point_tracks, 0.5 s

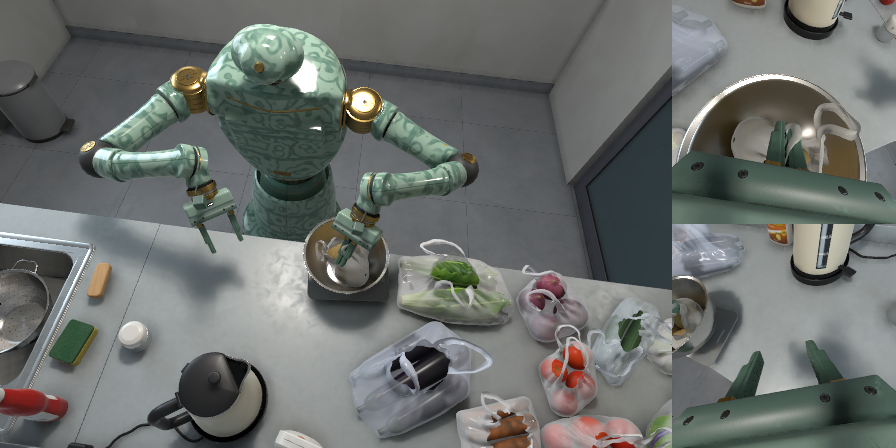R -270 44 1033, 30 88 37, -87 41 -29, 59. L 14 92 1058, -40 82 40, -82 -52 25, 2. Camera 1872, 5 -51 -86
0: (204.8, 196.6, 0.989)
1: (240.0, 234.1, 1.044)
2: (209.5, 247.8, 1.021)
10: (360.6, 219.9, 1.010)
11: (336.9, 257.1, 1.061)
12: (344.0, 261.8, 1.055)

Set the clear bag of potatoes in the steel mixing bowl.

0: (204.9, 196.7, 0.989)
1: (240.1, 234.2, 1.044)
2: (209.6, 247.9, 1.021)
10: (360.5, 219.6, 1.009)
11: (329.2, 251.9, 1.067)
12: (351.9, 266.7, 1.049)
